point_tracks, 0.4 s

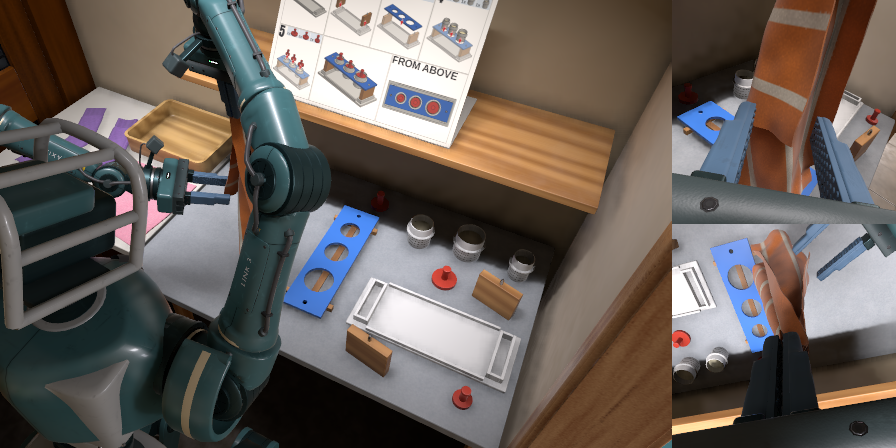R -170 -193 882, 2 62 79, -89 -34 29, 2. L -221 -67 1041, 97 8 22, 9 73 -68, 42. Base. Camera 1012, 3 -68 -73
0: (219.8, 44.6, 0.788)
1: (239.2, 109.6, 0.879)
2: (228.3, 106.0, 0.885)
10: (160.1, 183.3, 1.015)
11: (222.6, 200.0, 1.020)
12: (224.2, 178.6, 1.062)
base: (0.000, 0.000, 0.000)

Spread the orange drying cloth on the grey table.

0: (219.9, 44.6, 0.788)
1: (238.8, 109.4, 0.879)
2: (228.6, 106.1, 0.885)
10: (165.9, 184.2, 1.017)
11: (228.2, 200.8, 1.023)
12: (229.6, 179.5, 1.065)
